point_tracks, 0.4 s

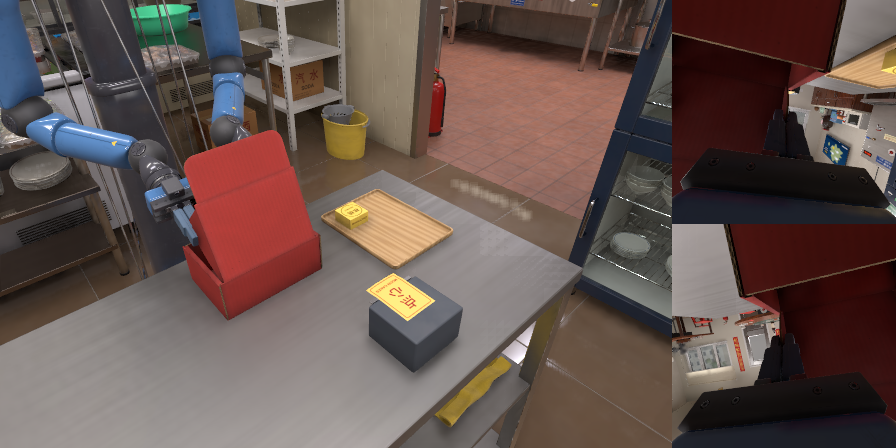R -259 21 837, 58 71 -40, 80 -38 47, 6. L -106 -56 937, 64 68 -37, 74 -39 55, 6. Base. Camera 635, -3 -82 -58
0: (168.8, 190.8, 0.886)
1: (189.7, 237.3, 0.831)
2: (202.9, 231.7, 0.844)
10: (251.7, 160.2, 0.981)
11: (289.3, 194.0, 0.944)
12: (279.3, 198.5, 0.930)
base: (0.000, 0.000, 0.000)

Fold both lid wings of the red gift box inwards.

0: (170.1, 201.9, 0.912)
1: (191.2, 241.3, 0.846)
2: (201.1, 237.0, 0.855)
10: (250.8, 170.9, 1.008)
11: (286.9, 199.1, 0.957)
12: (279.3, 202.5, 0.946)
